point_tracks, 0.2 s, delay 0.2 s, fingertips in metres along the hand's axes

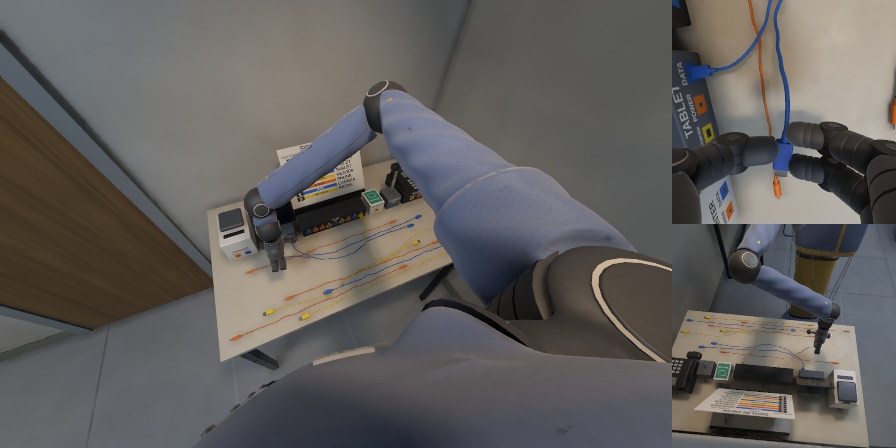R -237 142 938, -8 50 86, 21 86 -47, 6, tips 0 -16 158, 15 11 160, -15 15 160. Base. Camera 938, 0 -61 -79
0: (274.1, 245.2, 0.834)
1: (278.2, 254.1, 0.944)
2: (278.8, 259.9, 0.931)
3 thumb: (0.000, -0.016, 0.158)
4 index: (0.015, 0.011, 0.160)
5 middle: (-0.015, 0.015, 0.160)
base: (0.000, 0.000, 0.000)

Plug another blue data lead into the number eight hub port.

0: (296.0, 232.2, 0.850)
1: (299.5, 243.0, 0.960)
2: (298.8, 247.3, 0.950)
3 thumb: (0.000, 0.001, 0.148)
4 index: (0.015, -0.004, 0.151)
5 middle: (-0.015, 0.000, 0.152)
